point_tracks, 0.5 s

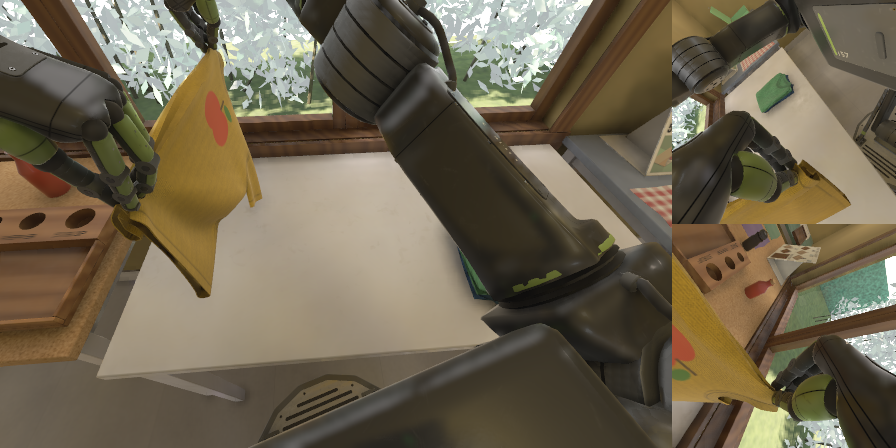R -235 -333 493, -10 22 97, -99 3 -11, 0, tips 14 42 125, 21 55 127, 4 47 125, -12 47 122, -28 49 109. L -205 -28 258, 0 61 79, -100 6 -5, 0, tips 15 -37 125, 21 -52 126, 4 -52 126, -12 -48 122, -28 -49 109. Base. Head -20 52. Camera 546, 0 -61 -79
0: (176.2, -33.4, 0.376)
1: (212.7, 41.8, 0.494)
2: (201.3, 41.3, 0.492)
3: (0.014, 0.042, 0.125)
4: (0.021, 0.055, 0.127)
5: (0.004, 0.047, 0.125)
6: (-0.012, 0.047, 0.122)
7: (-0.028, 0.049, 0.109)
10: (-1.2, 56.2, 0.163)
11: (111.5, 194.4, 0.257)
12: (133.1, 193.3, 0.258)
13: (0.015, -0.037, 0.125)
14: (0.021, -0.052, 0.126)
15: (0.004, -0.052, 0.126)
16: (-0.012, -0.048, 0.122)
17: (-0.028, -0.049, 0.109)
base: (0.000, 0.000, 0.000)
head: (-0.348, 0.909)

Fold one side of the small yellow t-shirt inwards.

0: (175.9, -33.4, 0.376)
1: (212.6, 41.8, 0.494)
2: (201.2, 41.3, 0.492)
3: (0.017, 0.060, 0.117)
4: (0.020, 0.042, 0.122)
5: (0.005, 0.043, 0.123)
6: (-0.012, 0.046, 0.122)
10: (-2.6, 56.5, 0.162)
11: (110.8, 195.0, 0.257)
12: (132.4, 193.8, 0.258)
13: (0.020, -0.074, 0.105)
14: (0.019, -0.030, 0.116)
15: (0.005, -0.041, 0.120)
16: (-0.012, -0.047, 0.122)
